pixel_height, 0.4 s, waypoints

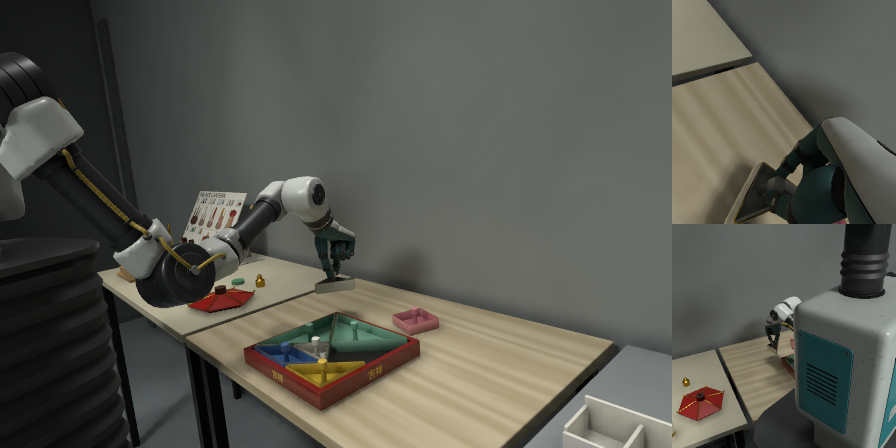R -32 287 1012, 1 100 0, 51 -1 86, 3, tips 15 33 124, 16 59 125, 7 44 63, -10 41 57, -22 42 51. Base. Camera 408, -2 17 99, 100 9 0

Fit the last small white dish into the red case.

R350283120501471500497t502513496i501488495m500501499r499503498l500500500 B500500500
